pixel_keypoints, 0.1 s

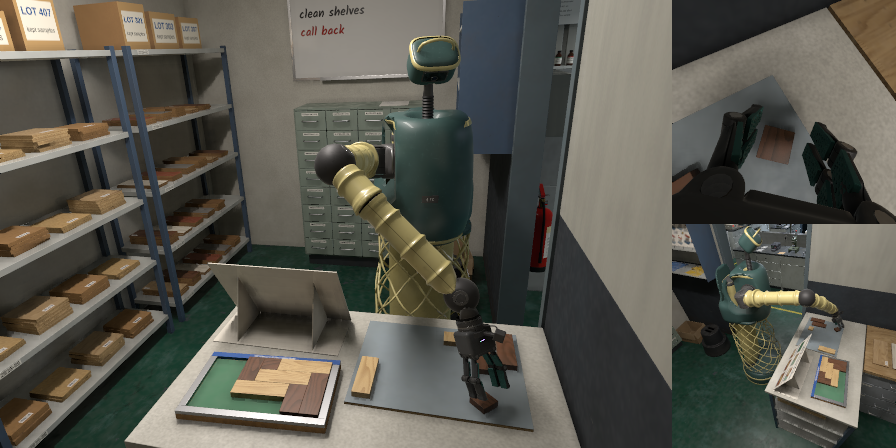R 374 399 1092, 27 96 -6, -87 22 -44, 64. Base. Camera 860, -5 -93 -36

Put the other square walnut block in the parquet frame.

R636670502 B500500500
